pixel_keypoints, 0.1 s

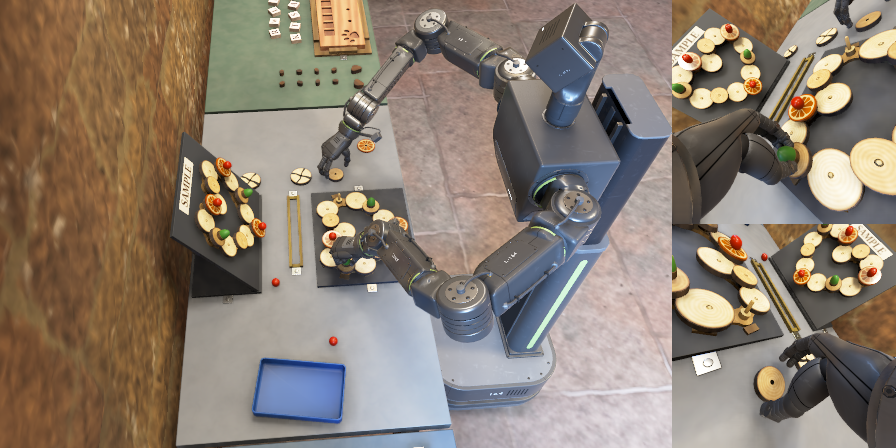R 0 -160 1655, -1 60 80, -82 45 -34, 59, tips 13 3 104, 20 75 106, 5 75 105, -8 34 55, -18 33 50. L 27 92 1438, -1 60 80, 91 35 -25, 14, tips 11 -26 104, 20 -52 105, 6 -54 105, -9 -36 47, -18 -35 43. Base. Camera 1259, 1 -60 -80

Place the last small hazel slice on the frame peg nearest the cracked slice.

R499373500511407501487426499t500500500i500500500m500500500r500500500l500500500 L511514506514557506507553504t508461477i496521491m498523487r500501500l500500500 B500500500
